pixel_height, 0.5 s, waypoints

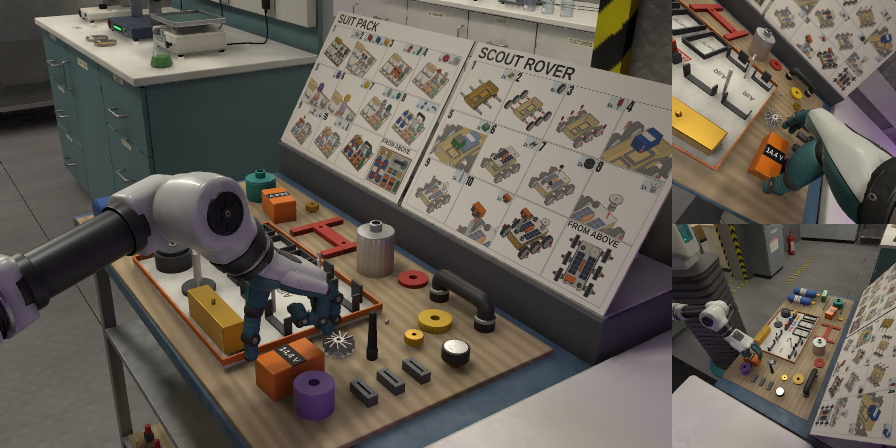R -58 478 724, 0 100 0, 81 0 59, 87, tips 15 -4 124, 23 98 125, 6 98 125, -10 40 66, -22 39 60. Base. Camera 535, 0 42 91, 100 0 0

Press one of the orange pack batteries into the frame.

R288344044500500500501t500500500i500500500m500500500r500500500l500500500 B500500500
